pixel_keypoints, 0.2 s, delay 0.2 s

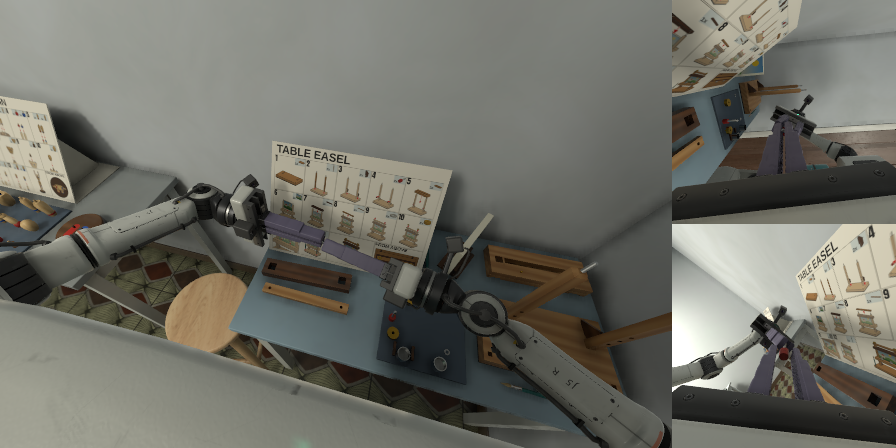R -6 46 485, -85 -33 40, 34 22 91, 25. L -36 27 501, 94 29 -16, 6 -64 -76, 5. Base. Head 14 53. Camera 1353, 0 -61 -80

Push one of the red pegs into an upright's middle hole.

R555573500494533524498536477 L426493500481507480481530518 B500500500
